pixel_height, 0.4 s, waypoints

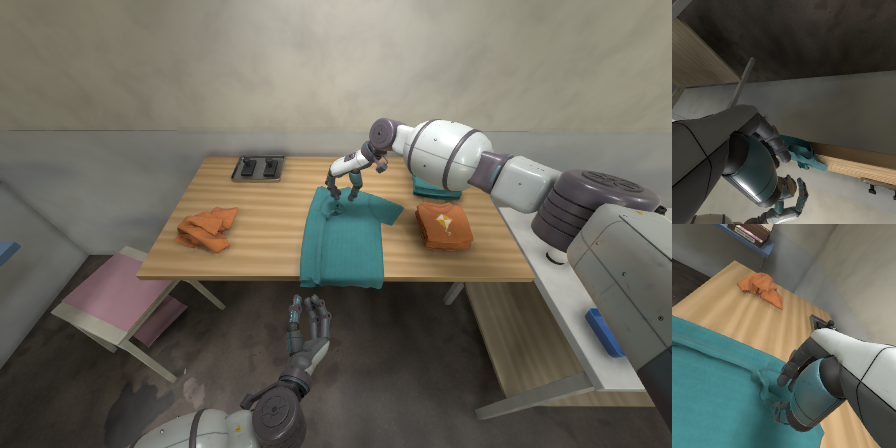R 27 583 655, 0 100 0, -96 0 27, 26, tips 21 35 153, 30 81 155, 6 81 154. L -80 626 293, -17 -21 96, -62 -73 -27, 24, tips 21 -36 153, 30 -80 154, 6 -81 154. Base. Head 0 48. Camera 671, 0 74 67, 100 0 0

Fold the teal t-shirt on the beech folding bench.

R337194082500506498484t500509500i500491499m500491500 L304303045500500500499t500500500i500500500m500500500 B500500500
